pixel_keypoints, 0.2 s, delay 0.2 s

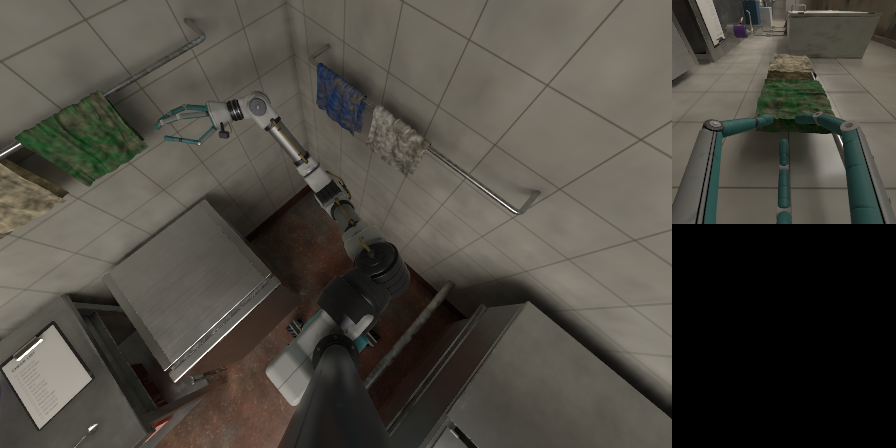R -516 -283 791, -95 30 -11, -16 -75 -64, 40, tips 0 -26 200, 23 13 200, -23 13 200. Base. Camera 1173, 0 -36 -93

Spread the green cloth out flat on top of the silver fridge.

R352345500319376502304343495t500500500i500500500m500500500 B500500500
